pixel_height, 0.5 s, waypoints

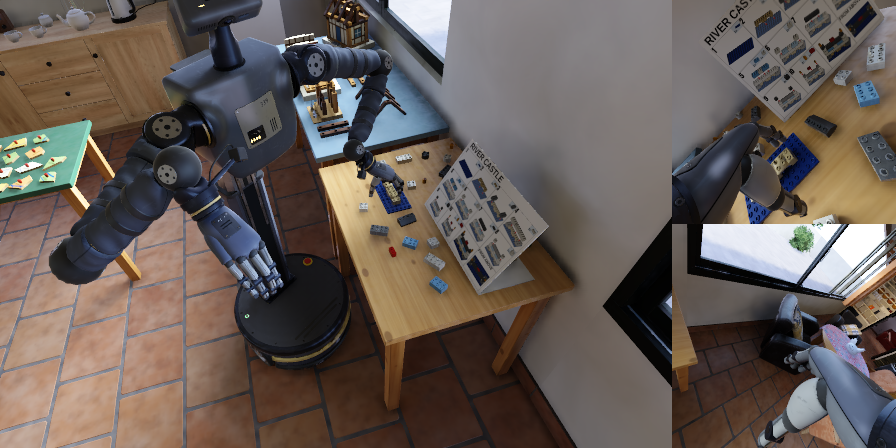R -200 576 439, 0 100 0, 75 0 -67, 96, tips 15 -12 123, 21 106 124, 4 106 125, -13 107 122, -28 104 102. L 98 998 1072, 0 100 0, -100 0 -3, 88, tips 15 5 125, 24 -98 126, 6 -98 126, -10 -41 64, -22 -40 57. Base. Camera 1075, -6 73 68, 100 8 0

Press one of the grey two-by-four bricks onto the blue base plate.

R254267499 L378218067500532500501t500500500i500499500m500500500r500500502l501500502 B500500500
